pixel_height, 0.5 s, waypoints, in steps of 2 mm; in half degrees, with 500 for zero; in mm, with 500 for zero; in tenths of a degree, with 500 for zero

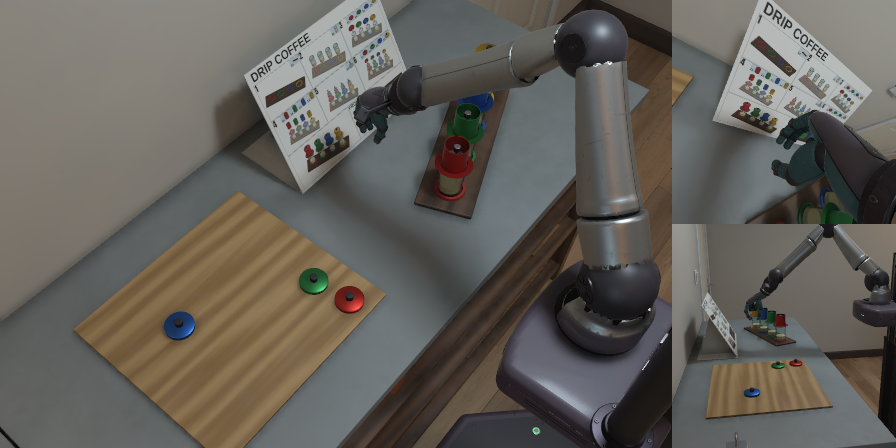R 79 1148 1104, 0 100 0, -52 0 85, 24, tips 15 27 124, 24 67 125, 7 66 125, -10 40 66, -21 39 60. Base. Camera 2180, 0 80 60, 100 0 0

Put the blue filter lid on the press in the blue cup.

R295199496500464500501t500500500i500500500m500500500r500500500l500500499 B500500500
